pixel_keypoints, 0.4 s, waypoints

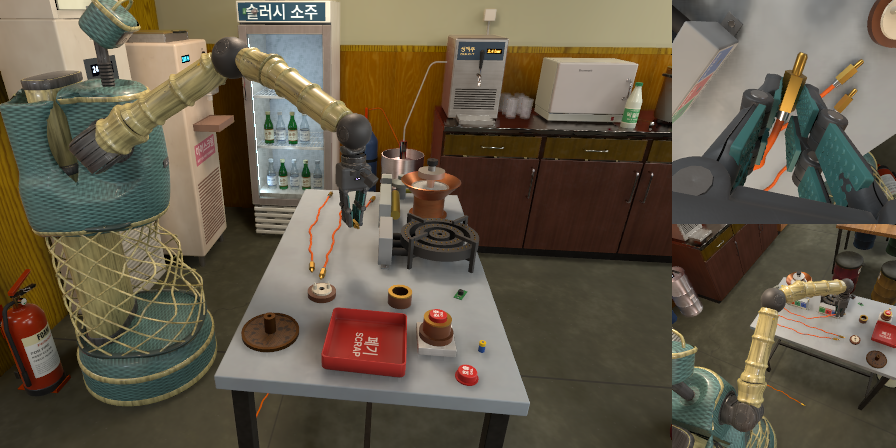R 44 -18 1208, 0 90 43, -94 14 -31, 15. Camera 1448, 0 -90 -43

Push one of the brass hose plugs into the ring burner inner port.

R519409517521470516515473517
